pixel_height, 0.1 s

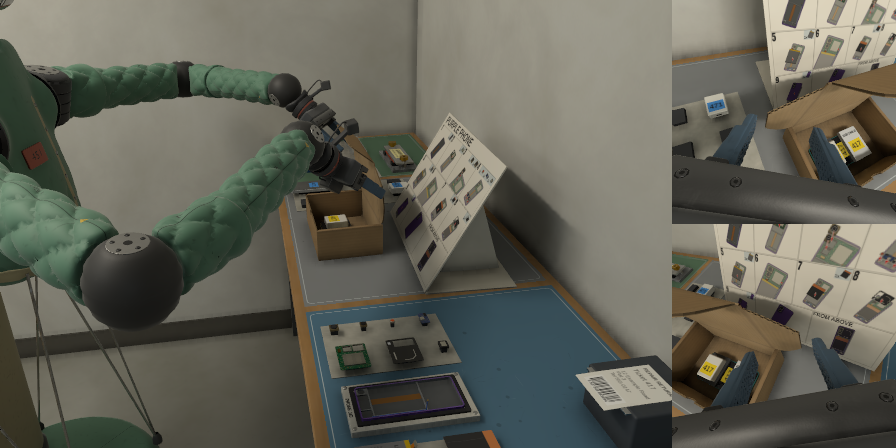R 48 466 1207, 60 63 48, 64 -3 -76, 64. L 3 464 1527, 71 63 -30, -41 3 -91, 62. Base. Camera 650, -2 41 91, 100 4 0

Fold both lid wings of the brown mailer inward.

R369189180500500499500 L346146180500499499500 B500500500
